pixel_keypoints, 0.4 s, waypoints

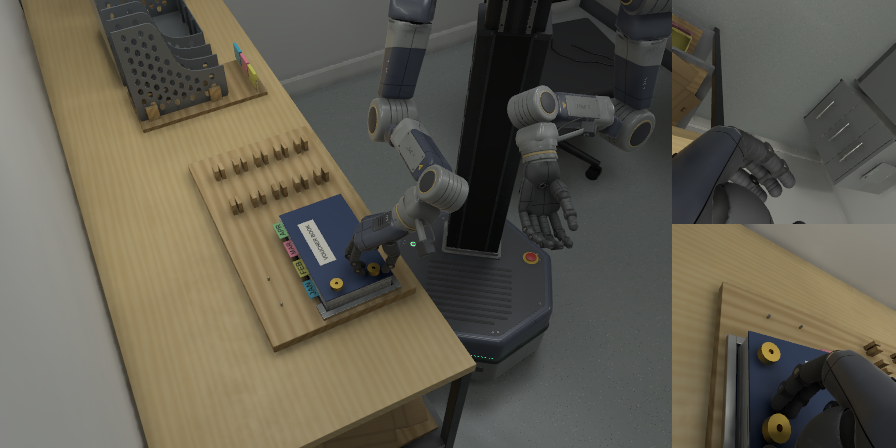R 73 84 1255, 3 66 75, -100 -3 7, 30, tips 15 25 124, 23 70 125, 7 70 125, -9 40 64, -22 40 57. L 401 16 1115, 16 73 -67, 3 -68 -73, 30, tips 15 -24 124, 21 -69 126, 4 -69 125, -13 -70 122, -28 -72 109. Base. Camera 1843, -3 -66 -75

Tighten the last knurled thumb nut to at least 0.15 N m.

R537504500550560504523567497t500499500i500500500m500500500r500500501l501499502 L703441500734497498725528502t500500500i500500500m500500500r500500500l500500500 B500500500
